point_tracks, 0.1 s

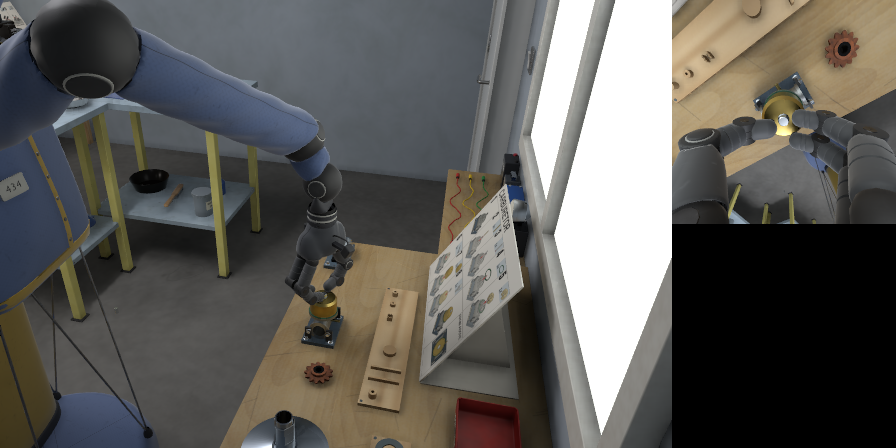R -31 148 1167, -2 87 50, -75 31 -58, 16, tips 0 -20 159, 15 18 161, -15 18 160. Base. Camera 810, 2 -87 -50
0: (320.8, 244.6, 1.108)
1: (326.7, 288.8, 1.178)
2: (314.0, 295.2, 1.157)
3: (0.000, -0.020, 0.159)
4: (0.015, 0.018, 0.161)
5: (-0.015, 0.018, 0.160)
base: (0.000, 0.000, 0.000)

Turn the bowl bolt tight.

0: (320.1, 245.1, 1.105)
1: (323.2, 287.9, 1.179)
2: (316.0, 297.0, 1.151)
3: (0.000, -0.019, 0.159)
4: (0.015, 0.019, 0.161)
